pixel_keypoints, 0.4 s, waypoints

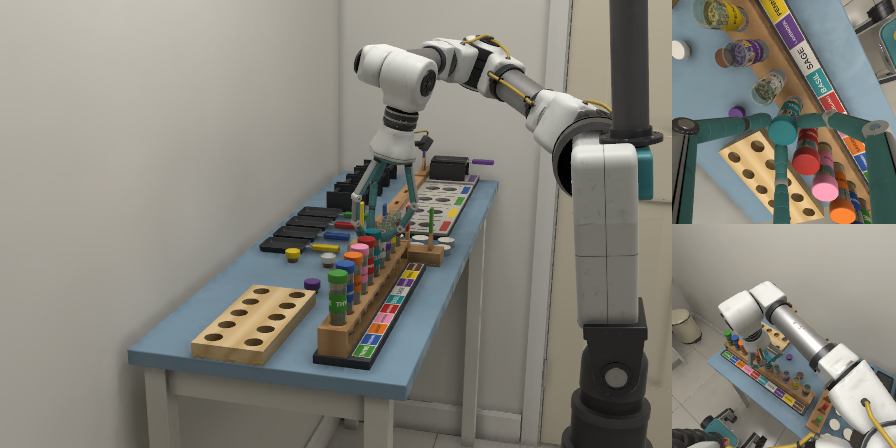R 67 16 1596, -20 92 35, 18 38 -91, 31, tips 0 -22 197, 18 12 197, -21 8 199. Base. Camera 1467, 0 -96 -29

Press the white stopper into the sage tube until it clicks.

R540384514524467519533487508t500491501i510504501m492508501 B500500500
